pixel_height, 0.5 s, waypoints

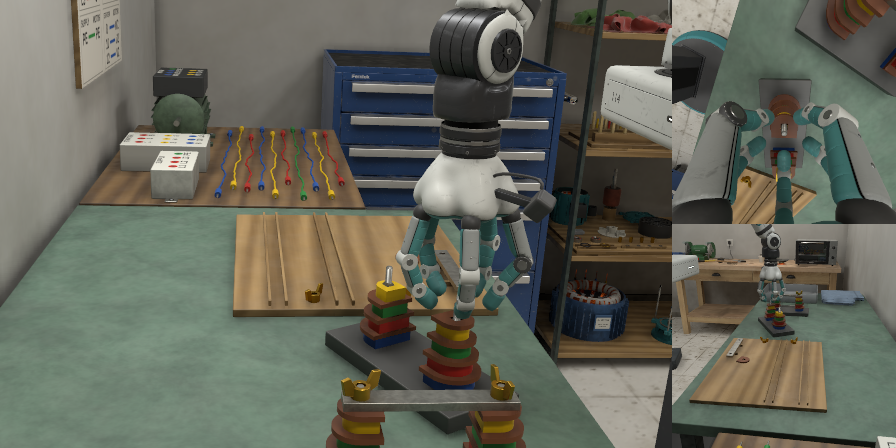R 143 323 790, 2 100 -1, -94 3 34, 49, tips 0 -32 146, 30 -10 147, 19 26 146, -19 26 147, -30 -10 147. Base. Camera 451, 1 31 95, 100 -4 0

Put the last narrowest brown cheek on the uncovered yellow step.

R442212188501496500479t500511496i486505494m491488495r509487494l514505494 B500500500
